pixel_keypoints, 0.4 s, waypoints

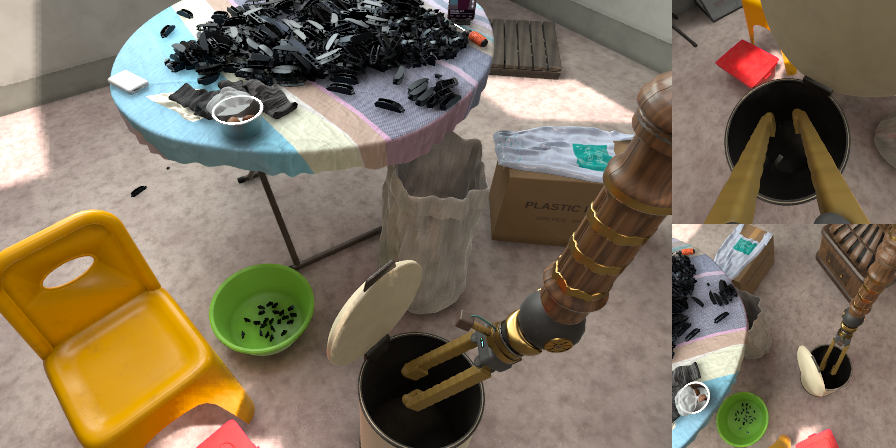R 156 318 941, -56 54 64, 7 -73 68, 36. Camera 1265, -5 -68 -73

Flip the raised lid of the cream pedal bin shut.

R629639387581702395580659399
